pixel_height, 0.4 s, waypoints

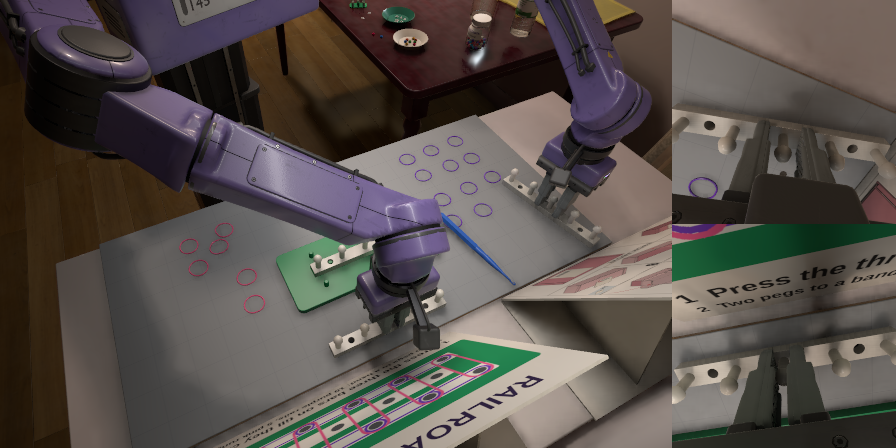R 71 579 272, 0 100 0, -91 0 -43, 12. L 374 580 491, 0 100 0, 61 0 -79, 26. Base. Camera 612, -1 79 61, 100 1 0

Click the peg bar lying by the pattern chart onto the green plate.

R390294090500500500488 L551203030500500500499 B500500500
